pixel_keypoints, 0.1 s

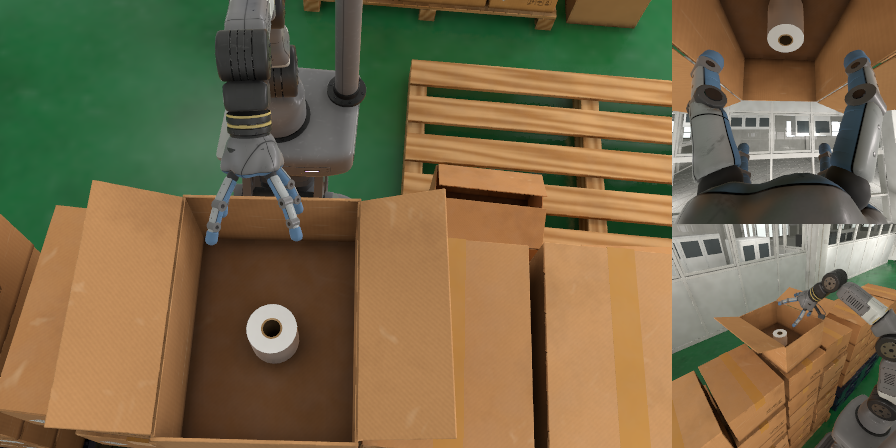R -110 -2 939, 4 94 34, 73 20 -65, 126, tips 0 -78 120, 78 0 120, 0 78 120, -78 0 120. Camera 2361, 0 -41 -91

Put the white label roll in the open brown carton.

R413328496388442498456472498t500500500i500500500m500499500r501500500
